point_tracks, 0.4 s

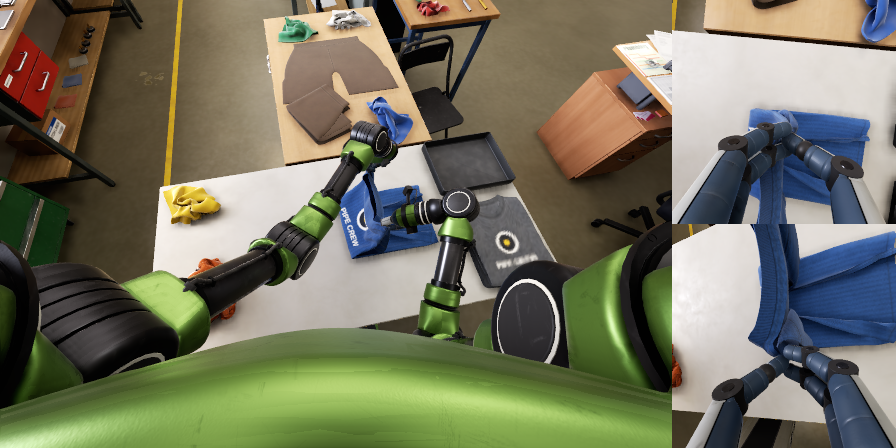R 166 0 795, -27 17 95, 96 -5 28, 0, tips 0 -4 145, 12 8 146, -12 6 146. L 123 -197 884, -13 16 98, 97 -18 16, 0, tips 0 6 143, 12 -1 145, -12 4 144. Base. Head -1 66. Camera 980, 0 -40 -92
0: (409.6, 215.1, 0.681)
1: (385.6, 223.0, 0.792)
2: (391.5, 222.7, 0.797)
3: (0.000, -0.004, 0.145)
4: (0.012, 0.008, 0.146)
5: (-0.012, 0.006, 0.146)
10: (381.6, 150.7, 0.766)
11: (373.6, 165.3, 0.886)
12: (368.1, 166.2, 0.882)
13: (0.000, 0.006, 0.143)
14: (0.012, -0.001, 0.145)
15: (-0.012, 0.004, 0.144)
base: (0.000, 0.000, 0.000)
head: (-0.023, 1.156)

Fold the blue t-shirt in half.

0: (423.9, 216.3, 0.728)
1: (397.3, 225.6, 0.834)
2: (402.5, 225.5, 0.841)
3: (0.000, 0.025, 0.125)
4: (0.012, -0.015, 0.134)
5: (-0.012, -0.019, 0.133)
10: (397.8, 155.0, 0.813)
11: (384.6, 170.6, 0.929)
12: (379.5, 170.9, 0.924)
13: (0.000, -0.017, 0.128)
14: (0.012, 0.019, 0.133)
15: (-0.012, 0.021, 0.132)
